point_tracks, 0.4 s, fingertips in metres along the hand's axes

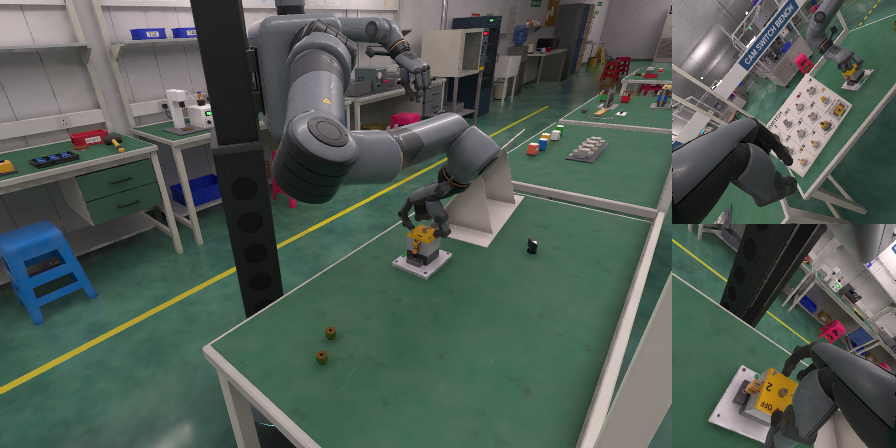R 202 18 829, 13 89 45, -61 -29 74, 31, tips 17 14 110, 27 78 112, 6 45 64, -14 43 57. L 252 -403 1159, 21 86 46, -59 -26 76, 6, tips 17 -31 123, 25 -62 125, 6 -44 75, -13 -40 66. Base. Camera 1163, -5 -89 -46
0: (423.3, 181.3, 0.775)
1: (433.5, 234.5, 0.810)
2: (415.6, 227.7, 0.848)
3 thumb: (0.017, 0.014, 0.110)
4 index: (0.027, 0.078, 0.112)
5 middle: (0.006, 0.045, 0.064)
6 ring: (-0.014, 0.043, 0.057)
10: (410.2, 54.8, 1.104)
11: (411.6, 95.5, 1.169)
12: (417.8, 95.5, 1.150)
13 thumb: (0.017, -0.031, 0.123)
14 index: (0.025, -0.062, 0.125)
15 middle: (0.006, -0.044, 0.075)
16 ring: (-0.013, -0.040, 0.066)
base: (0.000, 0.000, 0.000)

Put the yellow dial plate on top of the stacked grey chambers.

0: (423.5, 181.7, 0.775)
1: (432.8, 234.7, 0.812)
2: (416.2, 228.3, 0.846)
3 thumb: (0.018, 0.017, 0.110)
4 index: (0.027, 0.076, 0.111)
5 middle: (0.006, 0.045, 0.065)
6 ring: (-0.014, 0.042, 0.057)
10: (410.3, 54.7, 1.104)
11: (411.7, 95.5, 1.169)
12: (417.9, 95.5, 1.149)
13 thumb: (0.017, -0.030, 0.123)
14 index: (0.025, -0.061, 0.125)
